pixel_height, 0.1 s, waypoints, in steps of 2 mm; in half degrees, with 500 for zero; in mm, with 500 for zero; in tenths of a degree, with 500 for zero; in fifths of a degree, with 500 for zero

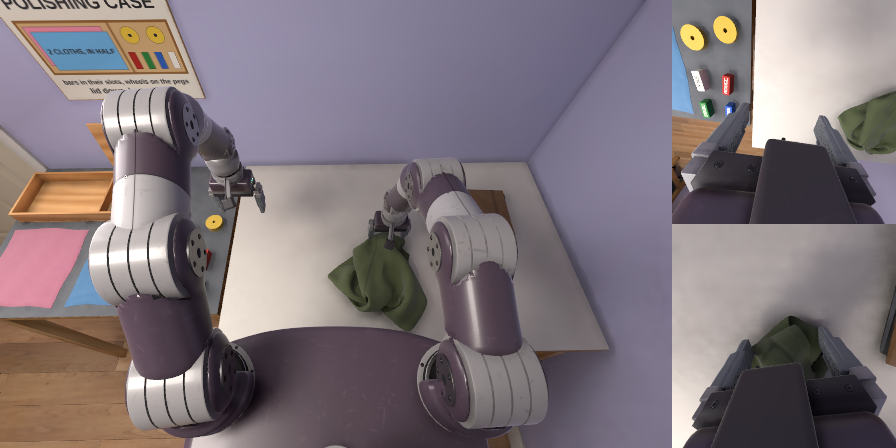R 163 892 519, 0 99 14, 100 -1 1, 94. L -248 697 490, 0 100 0, 100 0 0, 94. Base. Head 0 58. Camera 1720, 0 85 53, 100 0 0

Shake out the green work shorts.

R385233414499501501481 L242205511500500500500 B500500500 E498501
